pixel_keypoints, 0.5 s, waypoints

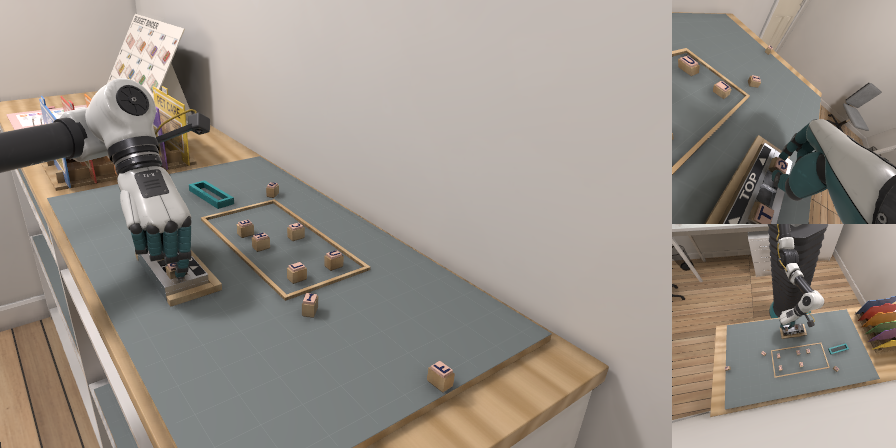R -223 58 745, -2 90 44, 57 37 -73, 6, tips 15 32 124, 16 61 125, 7 45 63, -10 42 56, -22 42 51. Base. Camera 440, 2 -89 -45

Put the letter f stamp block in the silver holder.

R348404451350523462364541447t500489500i499512500m499498510r500499507l500498506 B500500500
